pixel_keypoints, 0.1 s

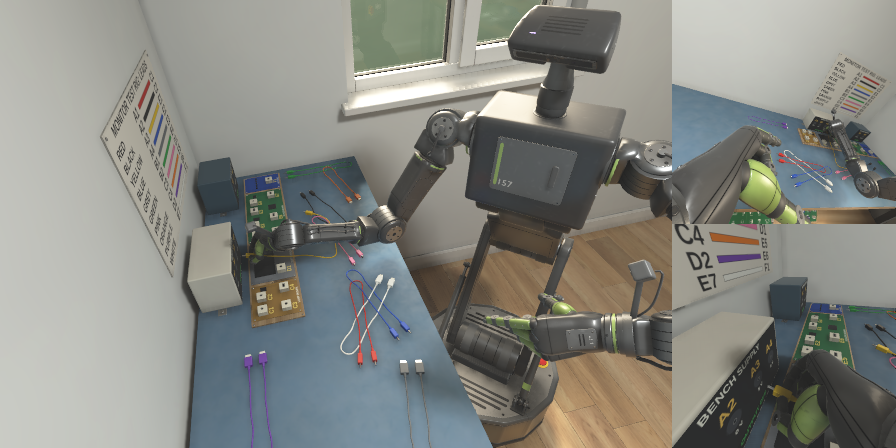R -258 102 1229, -54 72 44, -21 -62 75, 1, tips 18 35 107, 18 57 109, 7 45 63, -10 43 55, -22 42 50. L 322 152 725, -27 -12 95, 93 -30 23, 72, tips 15 12 123, 15 -106 124, 6 -43 75, -10 -40 66, -22 -39 60. Base. Camera 898, -9 -76 -65

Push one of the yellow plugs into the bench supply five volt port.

R431507499414550502414547497t501512493i503488493m500501499r499501499l500500499 L734663500701611501656640499t500500500i500500500m500500500r500500500l500500500 B500500500
